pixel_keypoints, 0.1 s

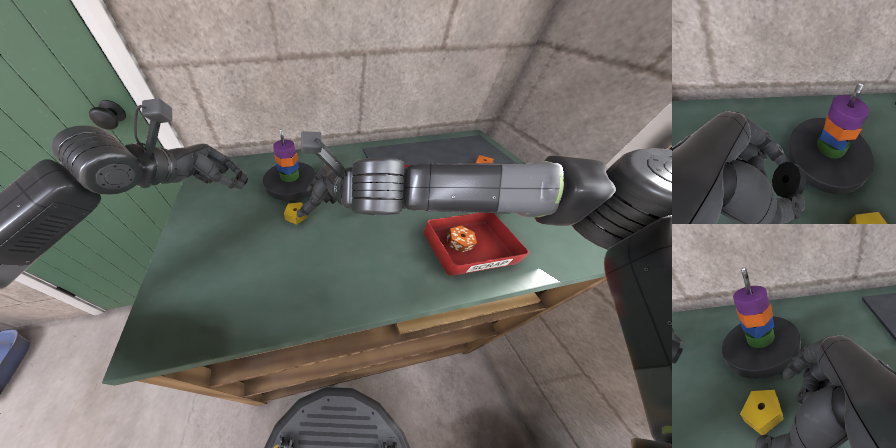R -63 -55 490, -65 41 64, 17 -74 65, 43, tips 15 7 125, 15 86 126, 6 43 74, -10 40 66, -21 39 59. L -219 -104 502, 64 34 69, 30 71 -63, 18, tips 14 -24 124, 15 -69 125, 6 -45 63, -10 -43 56, -22 -42 51. Base. Head 2 39. Camera 402, 0 -66 -75

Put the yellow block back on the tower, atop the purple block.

R505418516466476518473451509t500502500i500498500m500500500l499500500 L342384500402434509402425490t500489498i502511497m500501500r500500500l501500501 B500500500
